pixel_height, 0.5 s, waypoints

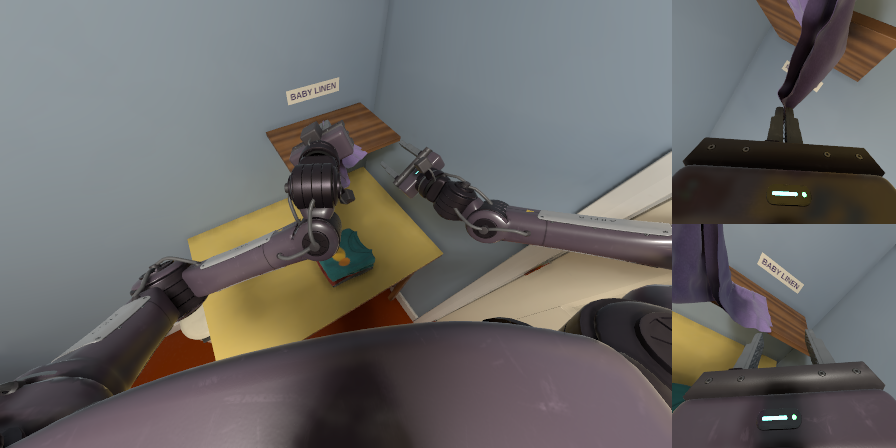R 156 400 486, -46 15 88, 65 -62 44, 59. L -23 288 437, 4 18 98, -87 49 -5, 2. Base. Camera 841, 0 83 55, 100 0 0

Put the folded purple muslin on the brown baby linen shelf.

R377197379494515568500 L324127553500500500498 B500500500
